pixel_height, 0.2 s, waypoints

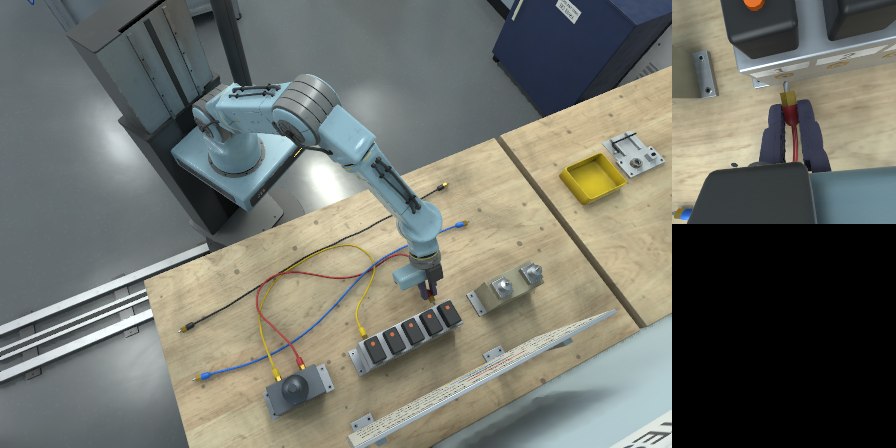R 228 918 251, 26 79 -55, -91 0 -42, 12. Camera 975, 1 91 42, 100 -1 0

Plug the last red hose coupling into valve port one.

R431292057500500500488
